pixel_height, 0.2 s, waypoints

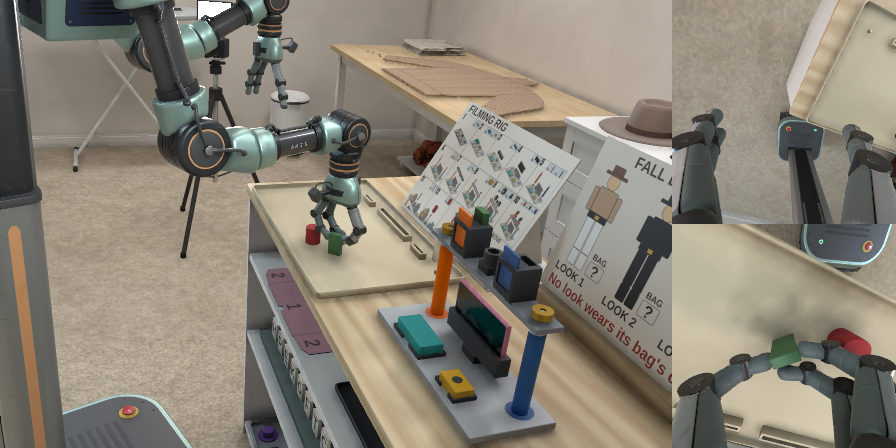R 51 609 1271, 0 100 0, -70 0 71, 12, tips 0 -19 130, 12 20 131, -12 0 128. L -139 426 1699, 0 100 0, 60 0 -80, 126, tips 0 75 145, 12 -74 147, -12 -74 147. Base. Camera 643, 3 41 91, 100 -8 0

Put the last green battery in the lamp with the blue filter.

R339225068500501500488t500506497i500492497m500500500 L266095217 B500500500
